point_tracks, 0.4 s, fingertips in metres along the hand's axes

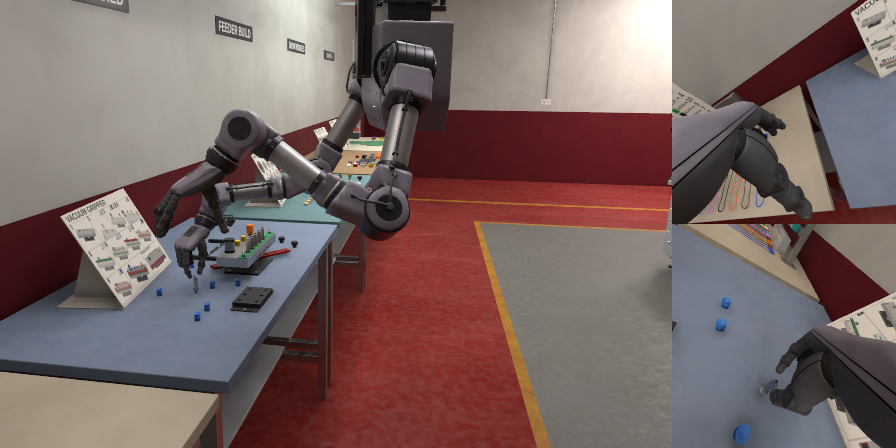R -425 143 1674, -1 97 24, -64 18 -75, 12, tips 15 27 124, 22 65 126, 5 44 74, -11 40 66, -27 38 59. L -281 9 1111, -1 97 24, 99 -2 11, 96, tips 15 12 123, 26 -105 124, 5 -106 125, -16 -106 122, -40 -102 103. Base. Camera 615, 1 -97 -24
0: (190.4, 232.1, 1.645)
1: (197.2, 269.6, 1.686)
2: (188.2, 272.2, 1.662)
3 thumb: (0.015, 0.027, 0.124)
4 index: (0.022, 0.065, 0.126)
5 middle: (0.005, 0.044, 0.074)
6 ring: (-0.011, 0.040, 0.066)
7 little: (-0.027, 0.038, 0.059)
10: (189.7, 167.2, 1.082)
11: (222.7, 226.8, 1.117)
12: (162.9, 228.0, 1.104)
13 thumb: (0.015, 0.012, 0.123)
14 index: (0.026, -0.105, 0.124)
15 middle: (0.005, -0.106, 0.125)
16 ring: (-0.016, -0.106, 0.122)
17 little: (-0.040, -0.102, 0.103)
base: (0.000, 0.000, 0.000)

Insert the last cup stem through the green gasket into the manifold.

0: (191.0, 242.1, 1.653)
1: (196.4, 279.7, 1.690)
2: (190.0, 281.6, 1.673)
3 thumb: (0.015, 0.033, 0.124)
4 index: (0.022, 0.058, 0.126)
5 middle: (0.005, 0.043, 0.073)
7 little: (-0.027, 0.037, 0.059)
10: (189.7, 167.1, 1.081)
11: (222.7, 226.8, 1.117)
12: (162.8, 227.9, 1.104)
